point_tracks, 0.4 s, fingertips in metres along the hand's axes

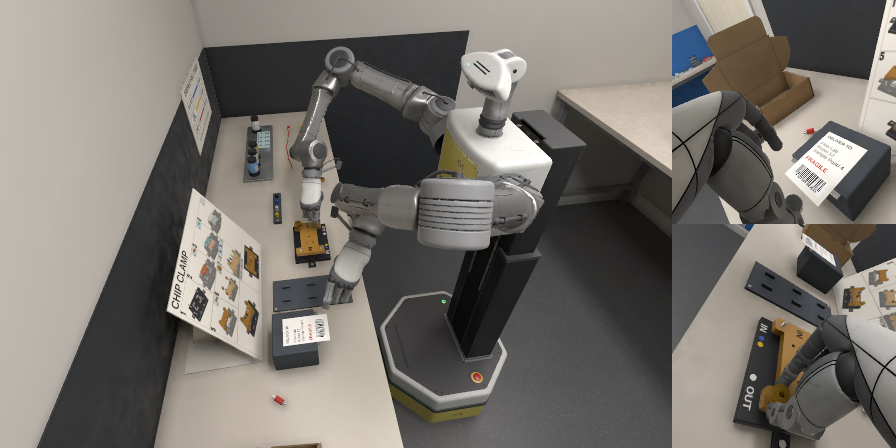R -66 -12 1259, 3 73 68, -12 68 -72, 7, tips 16 34 134, 17 67 135, 7 48 68, -11 46 60. L -14 173 892, -28 75 59, 27 -53 80, 34, tips 14 -16 125, 16 -86 127, 7 -47 80, -11 -43 71. Base. Camera 891, -2 -74 -67
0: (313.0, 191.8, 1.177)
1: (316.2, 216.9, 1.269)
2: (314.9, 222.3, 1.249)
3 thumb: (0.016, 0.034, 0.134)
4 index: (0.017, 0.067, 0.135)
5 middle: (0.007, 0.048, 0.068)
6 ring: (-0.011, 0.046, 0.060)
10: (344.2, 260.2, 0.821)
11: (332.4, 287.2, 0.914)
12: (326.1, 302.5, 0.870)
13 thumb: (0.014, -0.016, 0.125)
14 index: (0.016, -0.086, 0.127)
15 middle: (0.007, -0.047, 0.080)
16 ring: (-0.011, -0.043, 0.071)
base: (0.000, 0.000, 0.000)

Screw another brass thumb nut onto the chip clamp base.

0: (313.4, 191.3, 1.177)
1: (317.0, 217.7, 1.264)
2: (314.1, 221.2, 1.251)
3 thumb: (0.018, 0.049, 0.129)
4 index: (0.019, 0.051, 0.130)
10: (344.2, 261.2, 0.820)
11: (332.4, 288.1, 0.912)
12: (326.1, 303.5, 0.869)
13 thumb: (0.013, -0.015, 0.125)
14 index: (0.016, -0.085, 0.126)
16 ring: (-0.011, -0.043, 0.070)
